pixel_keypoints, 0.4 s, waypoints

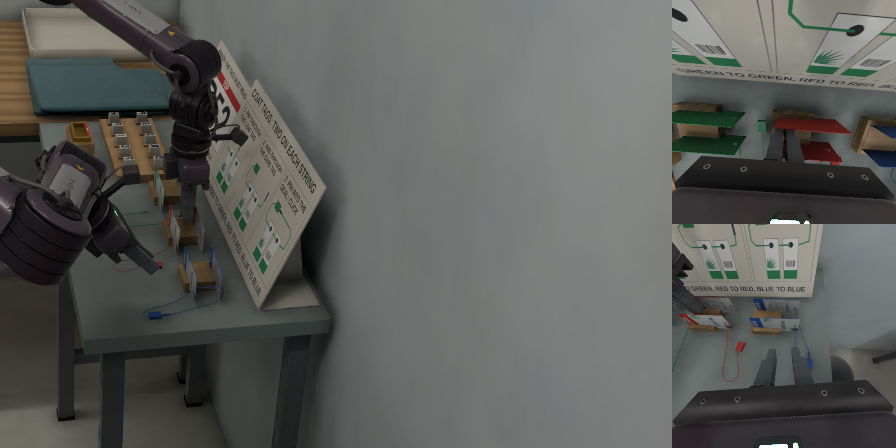R -300 59 1782, 51 55 66, 44 49 -75, 21. L -266 -22 2002, -12 86 50, 30 51 -81, 3. Base. Camera 1050, 12 -86 -50

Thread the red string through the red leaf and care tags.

R252492515299541514307559514 L356396495354490495351479497 B500500500
